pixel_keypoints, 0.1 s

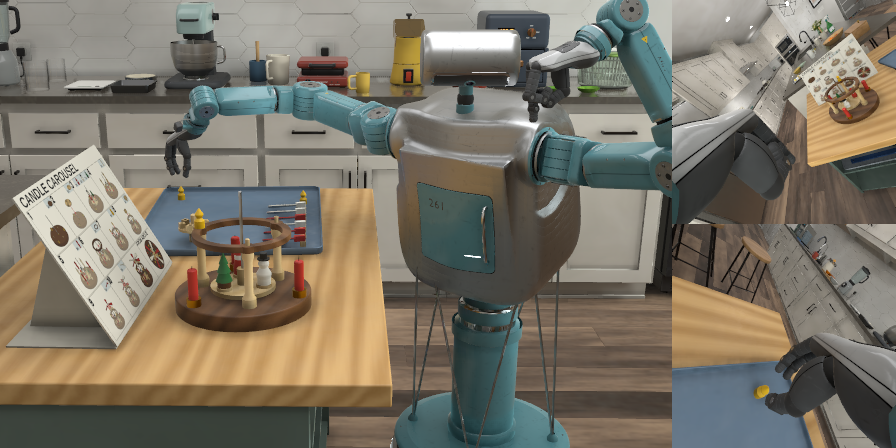R -423 -143 2289, 1 96 29, -70 -20 68, 33, tips 15 23 124, 24 71 126, 6 71 125. L 335 -183 1419, -24 95 19, 89 13 44, 0, tips 21 -44 80, 17 -47 124, 6 -43 74. Base. Camera 626, 0 -96 -30

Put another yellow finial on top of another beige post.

R342363506349429507340426505t500500500m500501500 L717232500t501499501i499499501m500500500
